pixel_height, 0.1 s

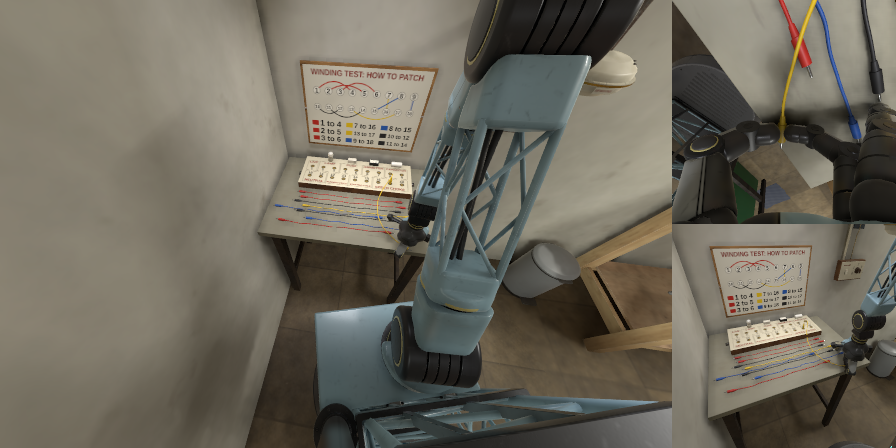R 279 787 457, 5 100 6, 64 -8 77, 3, tips 0 -17 153, 30 113 167, 0 10 157, -30 112 167. Base. Camera 787, 0 81 59, 100 0 0

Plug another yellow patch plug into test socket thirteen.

R404246000500500500497t500512497i500494503m500482490r500492505 B500500500
